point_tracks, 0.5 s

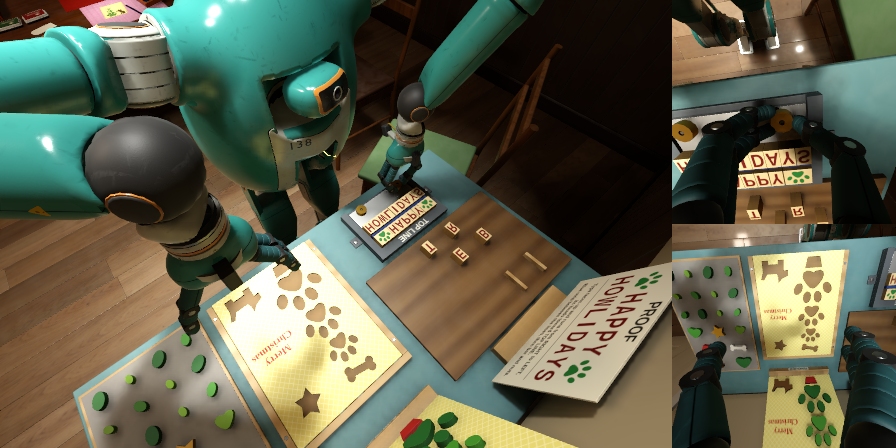R -123 87 421, 3 53 85, 78 -54 31, 126, tips 0 -75 146, 12 74 147, -12 74 147. L 157 -105 802, 2 53 85, 88 -41 24, 17, tips 0 17 146, 12 -17 146, -12 -16 147. Base. Camera 664, -3 -53 -85
0: (208.8, 246.2, 0.319)
1: (190.8, 324.2, 0.398)
2: (287.6, 256.9, 0.444)
3: (0.000, -0.075, 0.146)
4: (0.012, 0.074, 0.147)
5: (-0.012, 0.074, 0.147)
10: (405.3, 146.4, 0.700)
11: (403.4, 178.7, 0.806)
12: (391.2, 184.2, 0.798)
13: (0.000, 0.017, 0.146)
14: (0.012, -0.017, 0.146)
15: (-0.012, -0.016, 0.147)
base: (0.000, 0.000, 0.000)

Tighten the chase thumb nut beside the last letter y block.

0: (208.6, 245.8, 0.319)
1: (190.6, 324.0, 0.398)
2: (287.5, 256.7, 0.443)
10: (405.2, 145.9, 0.701)
11: (403.8, 177.6, 0.808)
12: (390.5, 184.0, 0.798)
13: (0.000, 0.020, 0.146)
14: (0.012, -0.019, 0.146)
15: (-0.012, -0.019, 0.147)
